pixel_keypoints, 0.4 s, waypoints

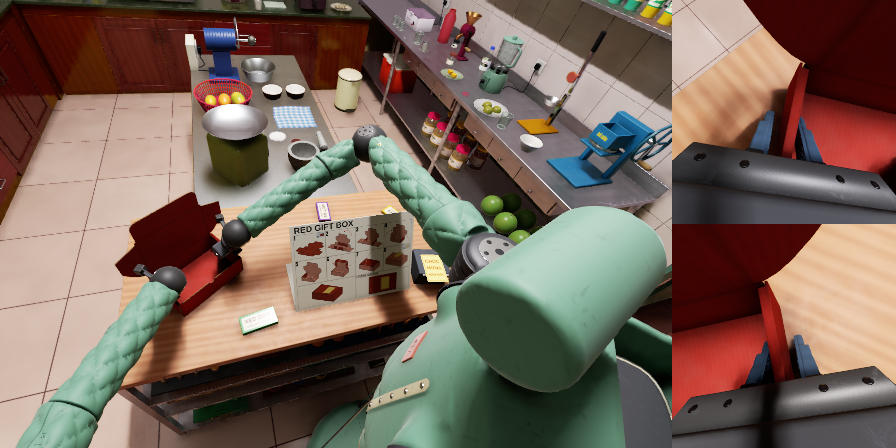R -403 99 1159, -48 34 81, 60 -55 58, 28. L -547 222 1022, -49 32 81, 60 -55 58, 28. Base. Camera 1006, 13 -65 -75

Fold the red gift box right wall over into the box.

R394517467380537470392525470 L324576442335583452317602445 B500500500
